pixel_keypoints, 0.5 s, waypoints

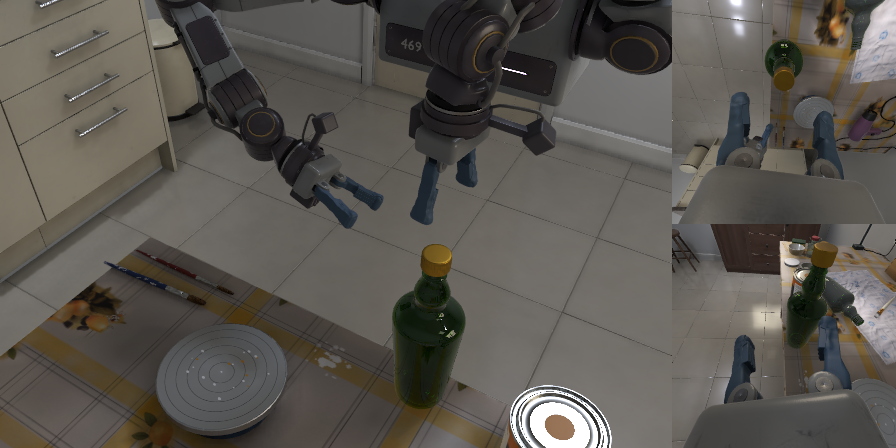R 34 -21 889, 77 60 -21, -46 29 -84, 72. L 119 -34 708, 0 76 65, -66 49 -57, 72. Base. Camera 793, -1 -76 -65

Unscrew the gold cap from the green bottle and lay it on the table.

R508477518585528440531568481 L614369549564509574641495516 B500500500
